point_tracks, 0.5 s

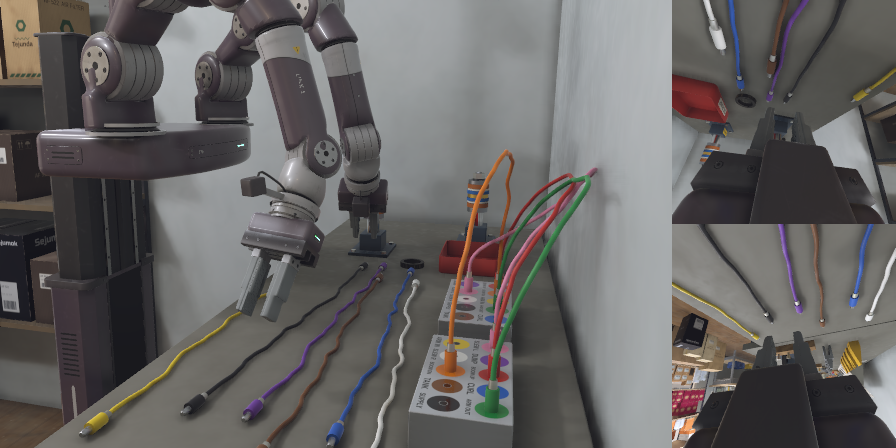R -100 108 781, -30 90 -32, 89 15 -44, 27. L 61 13 1269, 7 72 69, -99 -5 16, 27. Base. Camera 1257, 0 -98 -20
0: (288.3, 223.3, 0.819)
1: (242.7, 302.8, 0.791)
2: (273.1, 310.4, 0.771)
10: (361.8, 185.1, 1.187)
11: (353.0, 228.3, 1.273)
12: (375.4, 229.6, 1.265)
base: (0.000, 0.000, 0.000)

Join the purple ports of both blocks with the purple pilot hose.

0: (294.8, 265.8, 0.839)
1: (252.0, 341.4, 0.779)
2: (285.8, 346.3, 0.765)
10: (366.8, 216.4, 1.212)
11: (365.9, 245.3, 1.318)
12: (387.2, 246.9, 1.304)
